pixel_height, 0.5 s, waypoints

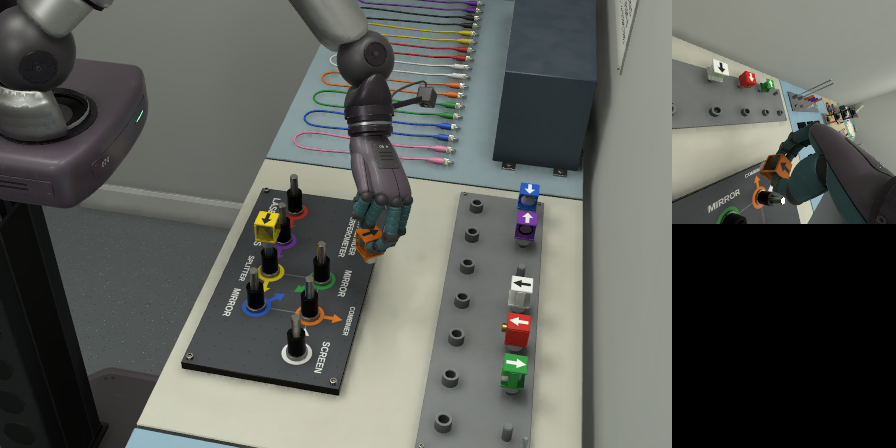R 51 773 905, -27 95 -14, 47 1 -88, 21, tips 15 28 124, 23 64 125, 6 64 125, -10 43 56, -22 41 51. Base. Camera 915, 0 64 77, 100 0 0

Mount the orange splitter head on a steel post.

R318241147500578500486t501512497i499493498m499493497r500499500l500500500 B500500500
